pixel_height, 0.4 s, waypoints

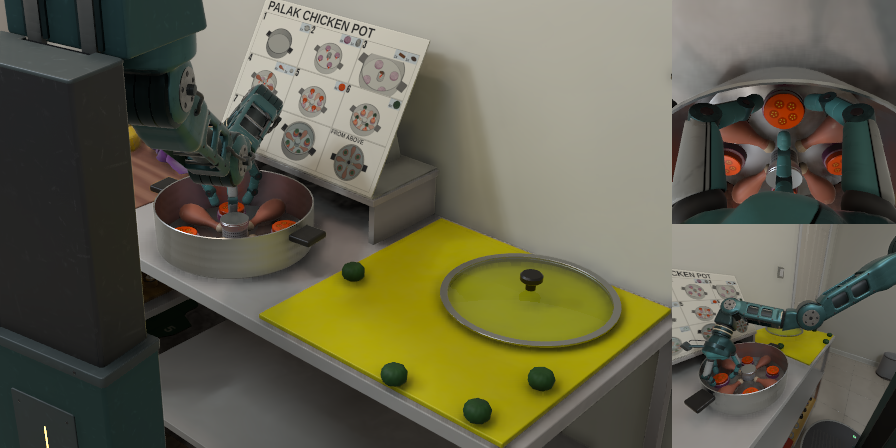R -203 943 1929, -1 100 9, 93 5 -36, 56, tips 0 -36 152, 31 18 152, -32 18 152. Base. Camera 978, 0 46 89, 100 -1 0

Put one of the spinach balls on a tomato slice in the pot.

R233186077499503501501t500500500i499500500m501500500
